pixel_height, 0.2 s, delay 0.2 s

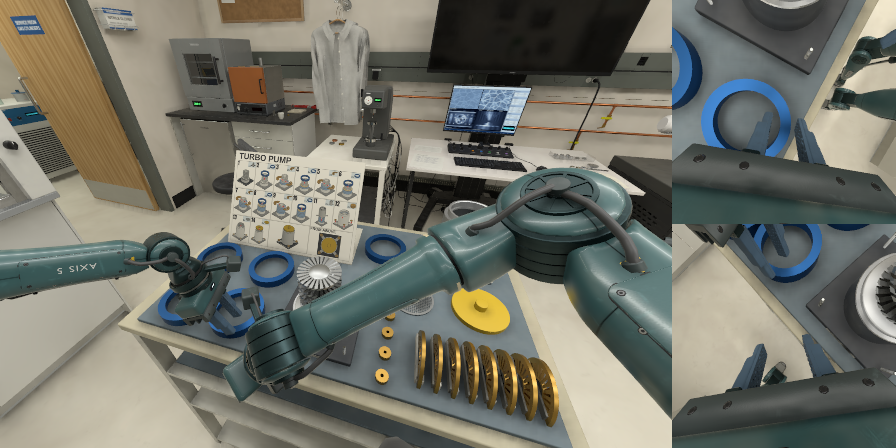R -133 458 229, -33 88 33, 72 0 70, 51. L -227 488 340, 33 94 0, -2 1 -100, 32. Base. Head 11 34. Camera 547, 0 57 82, 100 0 0

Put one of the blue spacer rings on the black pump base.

R259364089 L225322059500500500500 B500500500
